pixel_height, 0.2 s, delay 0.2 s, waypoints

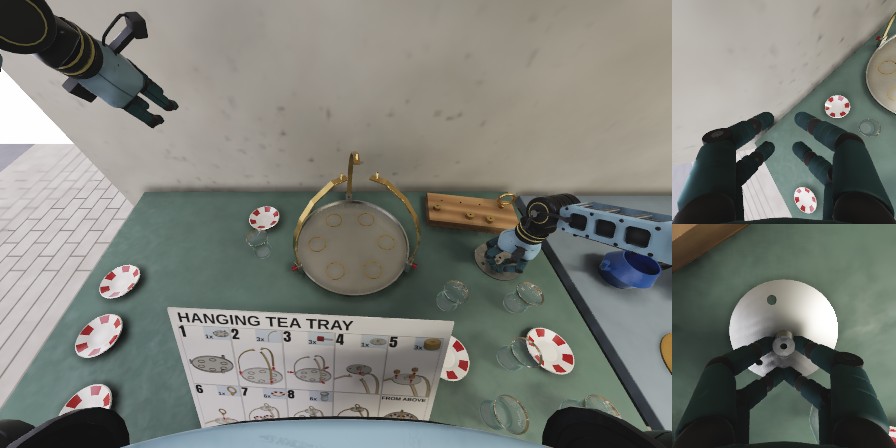R 450 614 339, 0 100 0, 84 0 -54, 15, tips 19 -16 130, 19 16 131, -19 5 128, -19 -6 128. L -327 225 450, 0 77 64, 71 45 -54, 21, tips 19 18 131, 19 -18 131, -19 -18 131, -19 18 131. Base. Head 0 52. Camera 634, 0 79 61, 100 0 0

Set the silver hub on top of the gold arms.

R498261028500501500485t500525487i500462475m500473481r500527481 L155103409500500500501t500500500i500499500m500499500r500500500 B500500500 E500502
